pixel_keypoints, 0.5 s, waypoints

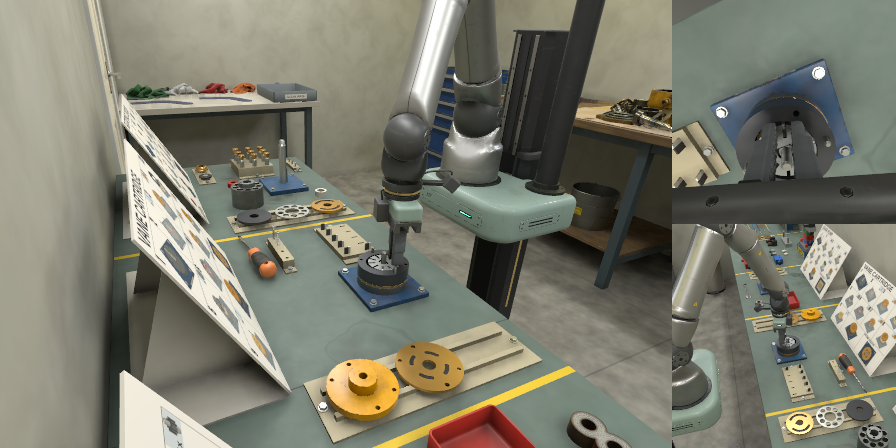R 112 59 788, -2 91 42, 13 42 -90, 13. Base. Camera 447, 2 -91 -42

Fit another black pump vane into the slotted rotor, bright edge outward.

R540430609533507600540517606
